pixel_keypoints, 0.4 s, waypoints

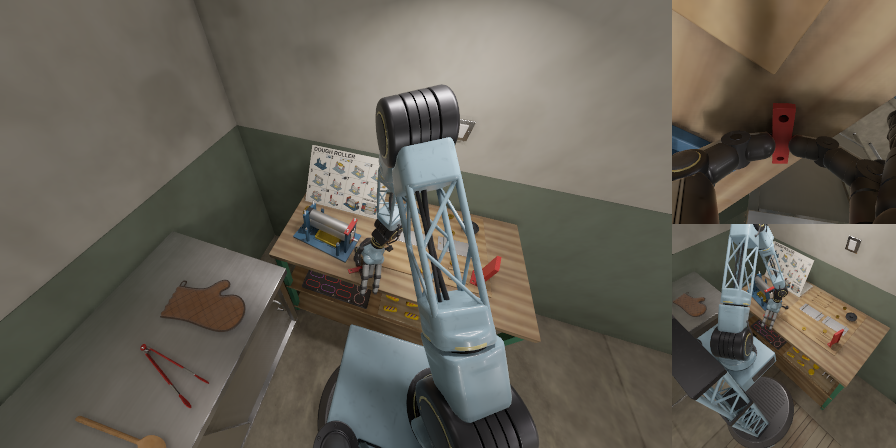R 103 199 990, -33 69 65, 28 72 -63, 12, tips 0 -21 158, 30 112 167, 0 15 160, -30 112 167. Base. Head 17 52. Camera 1775, 1 -62 -79

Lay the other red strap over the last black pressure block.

R534531457523555457524560465t500503499i500489506m500495497r500490506 B500500500 E499500
